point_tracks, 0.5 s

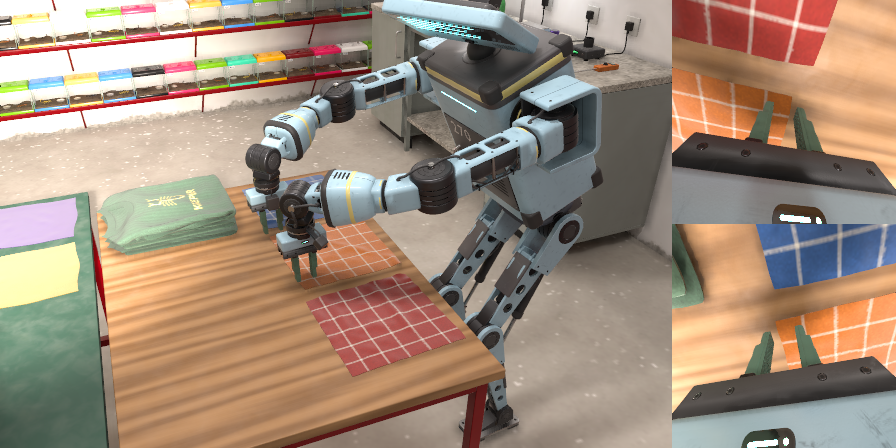R -174 9 1729, 7 85 52, 92 -25 30, 31. L -74 122 1532, 7 85 52, -92 25 -30, 30. Base. Camera 1693, -2 -86 -50
0: (266.6, 187.8, 1.667)
1: (263.0, 228.5, 1.721)
2: (280.7, 223.7, 1.737)
10: (300.0, 231.3, 1.470)
11: (295.1, 275.6, 1.525)
12: (314.0, 270.0, 1.540)
base: (0.000, 0.000, 0.000)

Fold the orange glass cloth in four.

0: (266.8, 192.0, 1.673)
1: (263.1, 232.4, 1.728)
2: (280.7, 227.7, 1.744)
10: (300.3, 236.5, 1.476)
11: (295.3, 280.5, 1.531)
12: (314.2, 274.8, 1.546)
